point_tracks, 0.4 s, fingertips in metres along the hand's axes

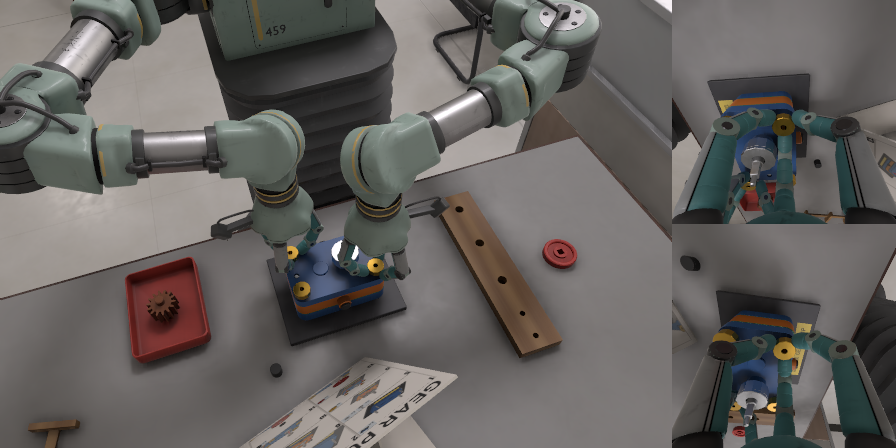R -73 46 800, 4 60 80, 8 -80 59, 22, tips 0 -19 145, 18 8 145, -15 10 145. L 62 65 779, 4 60 80, 70 56 -45, 22, tips 0 19 146, 17 -10 146, -17 -8 145. Base. Camera 763, -5 -59 -80
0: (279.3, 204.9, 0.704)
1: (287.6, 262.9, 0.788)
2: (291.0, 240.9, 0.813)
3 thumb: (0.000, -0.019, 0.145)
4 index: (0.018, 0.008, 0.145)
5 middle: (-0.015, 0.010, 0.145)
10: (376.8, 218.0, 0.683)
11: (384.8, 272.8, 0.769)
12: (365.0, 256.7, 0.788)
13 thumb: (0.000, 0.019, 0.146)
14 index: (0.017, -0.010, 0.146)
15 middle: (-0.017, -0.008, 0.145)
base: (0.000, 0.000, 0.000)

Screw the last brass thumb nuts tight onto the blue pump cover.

0: (279.0, 204.9, 0.704)
1: (296.5, 261.0, 0.789)
2: (282.4, 242.5, 0.811)
3 thumb: (0.000, -0.021, 0.146)
4 index: (0.018, 0.009, 0.145)
5 middle: (-0.017, 0.011, 0.146)
10: (376.4, 217.8, 0.683)
11: (388.7, 265.6, 0.777)
12: (361.0, 263.4, 0.782)
13 thumb: (0.000, 0.020, 0.145)
14 index: (0.017, -0.009, 0.145)
15 middle: (-0.017, -0.009, 0.145)
